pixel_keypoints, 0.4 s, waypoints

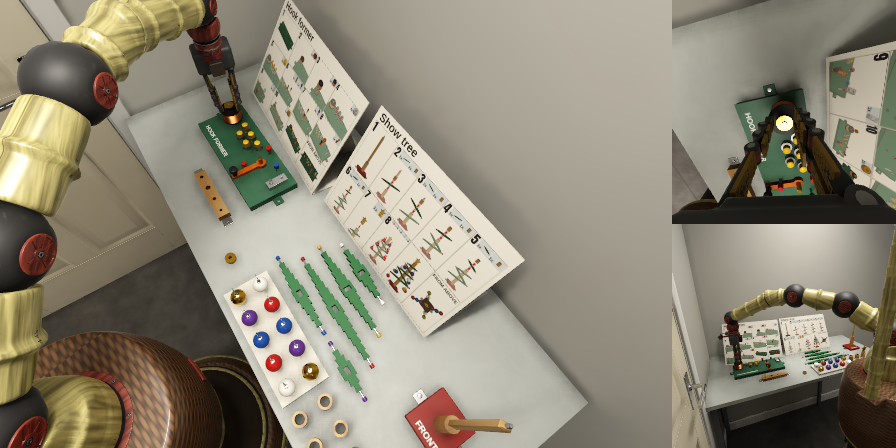R -299 -336 1061, -1 47 88, 92 -33 18, 33. Base. Camera 877, 1 -46 -89

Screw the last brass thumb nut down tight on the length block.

R378261464379322465401310470 B500500500
